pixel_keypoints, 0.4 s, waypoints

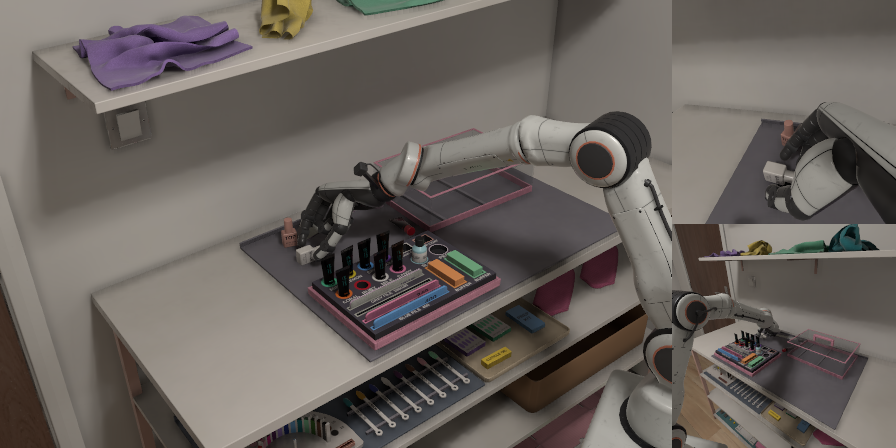R -52 45 1622, -48 86 14, -54 -42 73, 26, tips 21 33 177, 21 99 178, 9 62 105, -14 57 94, -30 55 85. Base. Camera 931, -5 -85 -52

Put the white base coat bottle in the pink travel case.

R503465503479542506471531501t501509499i501490498m500500498r500500497l500500498 B500500500
